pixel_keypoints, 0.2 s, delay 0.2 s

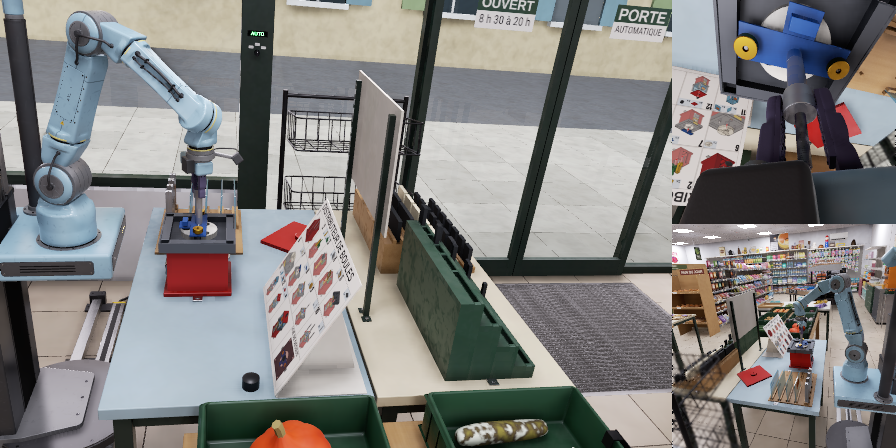R -336 -79 1455, -9 91 41, -59 -38 71, 24. Base. Camera 1625, 9 -90 -42

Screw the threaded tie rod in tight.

R363383497363459490363446504 B500500500
